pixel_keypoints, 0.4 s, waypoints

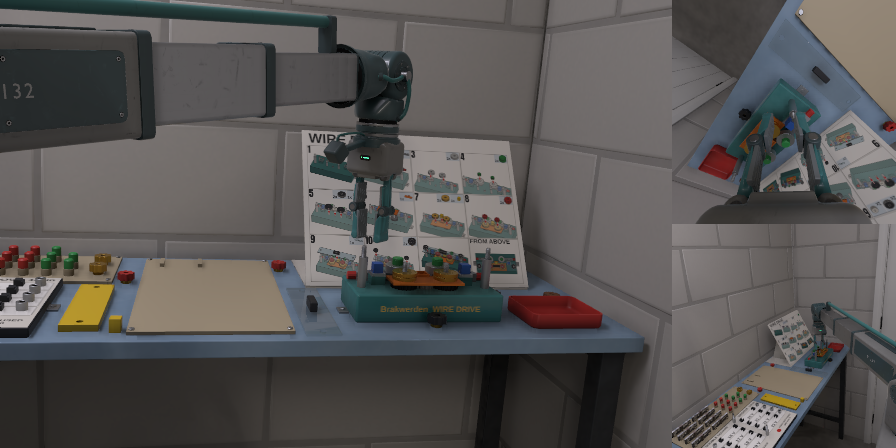R 51 9 1035, -6 98 19, -79 -16 59, 27. Base. Camera 331, 6 -98 -19

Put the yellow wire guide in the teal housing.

R434390447437520442421510454
